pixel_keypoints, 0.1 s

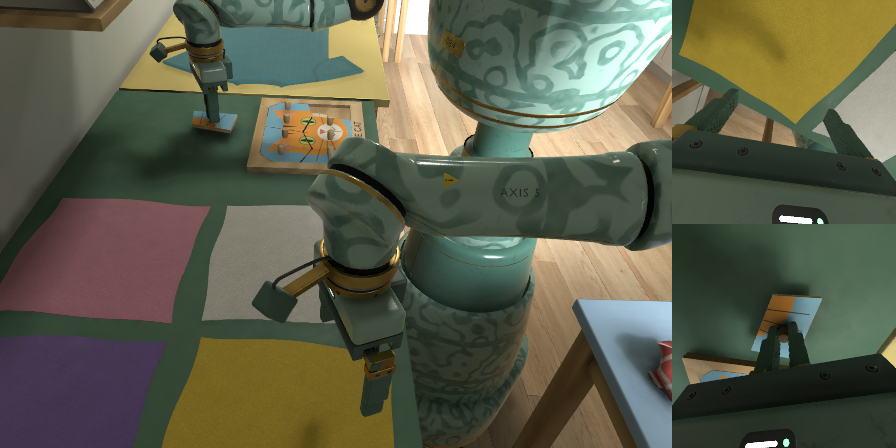R -252 -224 1028, -5 76 65, -42 -61 67, 12. L 14 136 527, -4 76 65, -35 -62 71, 110. Base. Camera 1307, 5 -76 -65

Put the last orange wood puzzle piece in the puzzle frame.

R371248500380338502376329498 L520572498491624499537773498
